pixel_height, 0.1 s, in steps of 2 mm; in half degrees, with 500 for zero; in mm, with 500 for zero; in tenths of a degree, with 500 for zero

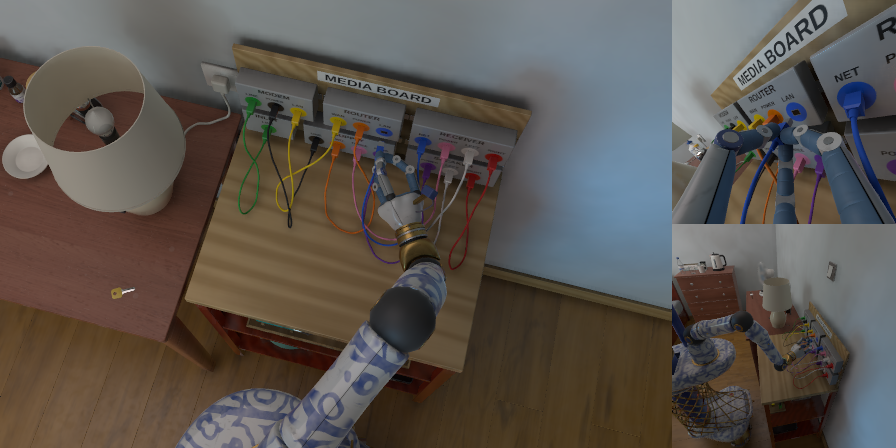R 94 1304 597, -30 -6 95, 46 87 20, 5, tips 0 -14 146, 4 2 142, -11 9 146. Base. Camera 2248, 0 94 33, 100 0 0

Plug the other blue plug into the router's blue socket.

R383158472500500500495t500510495i496497498m512491493 B500500500
